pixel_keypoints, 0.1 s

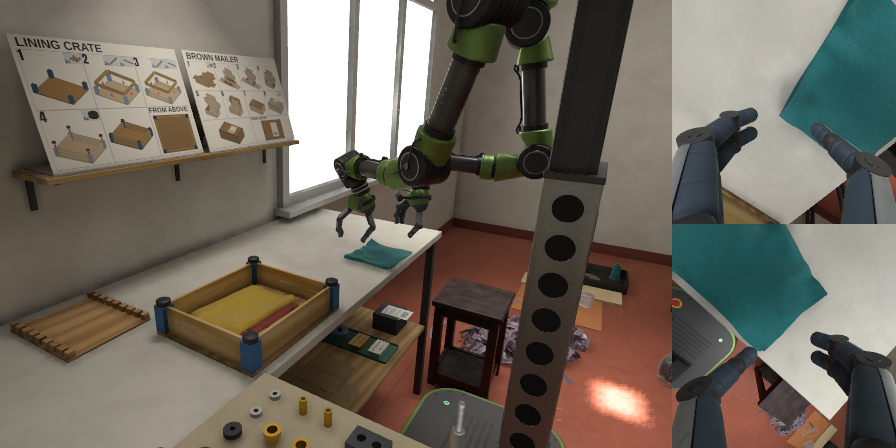R 238 8 1472, -28 80 53, -37 -60 71, 59, tips 0 -39 146, 12 37 147, -12 37 147. L 54 36 1419, -24 91 34, 96 28 -5, 58, tips 0 39 146, 12 -37 147, -12 -37 147. Base. Camera 553, 2 -95 -31

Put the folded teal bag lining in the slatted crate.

R590463498578517499562490492t500494500i500507500m500506500 L536466475536522482510505487t500506500i500493499m500493500 B500500500
